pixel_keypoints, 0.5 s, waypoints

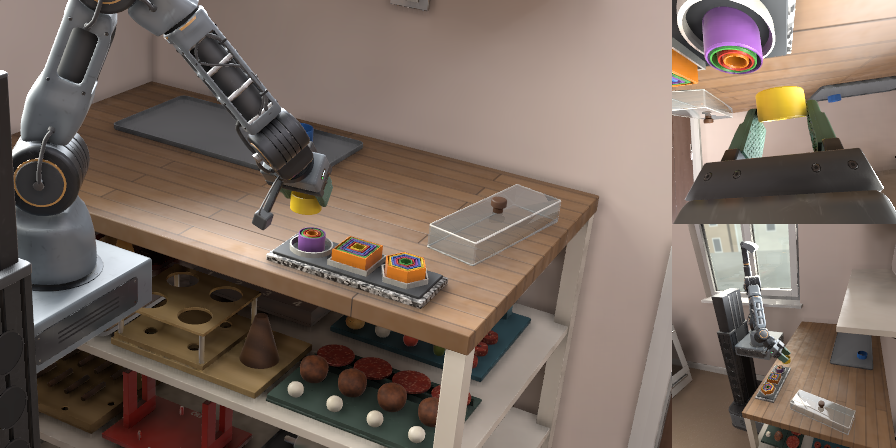R -47 -57 1826, 21 37 90, -93 -22 30, 52. Base. Camera 827, 7 -90 -42

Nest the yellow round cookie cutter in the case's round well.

R459429482496481483459467482 B500500500
